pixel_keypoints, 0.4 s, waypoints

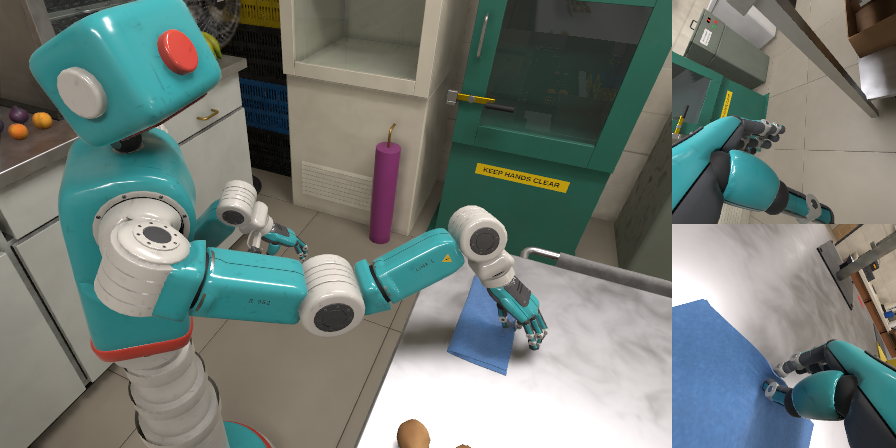R 243 144 608, -5 78 62, 88 33 -34, 13, tips 13 29 81, 14 38 83, 3 66 83, -8 68 80, -19 69 68. L -98 75 819, -8 81 58, -93 15 -33, 63, tips 10 8 81, 14 -69 82, 3 -70 83, -8 -70 80, -19 -69 68. Camera 1351, 2 -80 -60

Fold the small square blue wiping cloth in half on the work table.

R698562503662649499676657507t500504499i500497499r500500500 L448480500
